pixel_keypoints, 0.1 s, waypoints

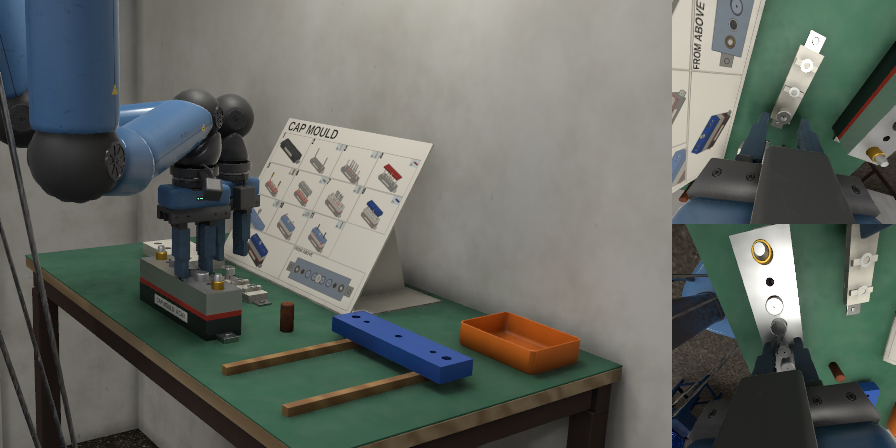R -210 63 1266, -4 98 21, 81 -9 58, 28. L -181 44 1445, -4 98 21, -67 13 -73, 42. Base. Camera 415, 4 -98 -21

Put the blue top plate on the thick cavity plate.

R358428498344551497373546497 L393433501378542500406533500 B500500500
